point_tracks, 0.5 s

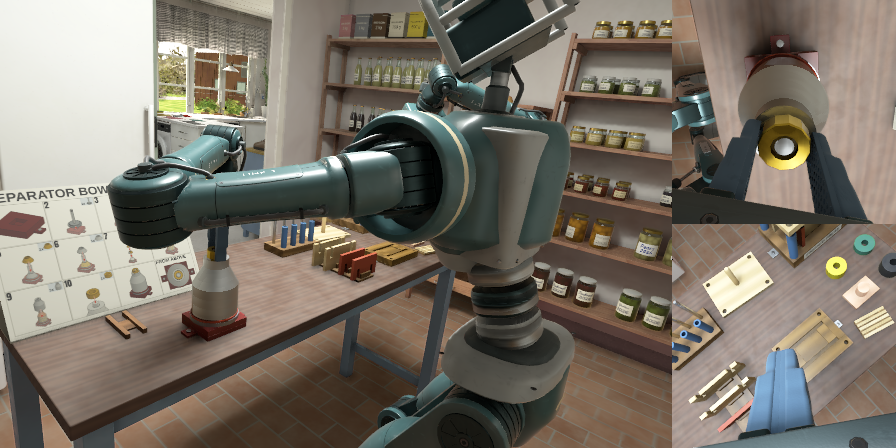R 203 -225 1217, -28 61 74, 93 0 36, 0. L -231 52 838, -12 95 27, -52 -29 80, 36. Base. Camera 470, 10 -95 -28
0: (425.8, 108.7, 1.129)
1: (404.1, 142.8, 1.214)
2: (410.3, 143.3, 1.221)
10: (218.6, 189.5, 0.806)
11: (211.8, 245.1, 0.861)
12: (220.4, 254.9, 0.816)
base: (0.000, 0.000, 0.000)

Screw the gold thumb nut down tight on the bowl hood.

0: (425.8, 108.7, 1.129)
1: (403.5, 142.8, 1.213)
2: (410.8, 143.3, 1.222)
10: (218.4, 189.5, 0.805)
11: (211.7, 244.2, 0.865)
12: (220.1, 255.9, 0.811)
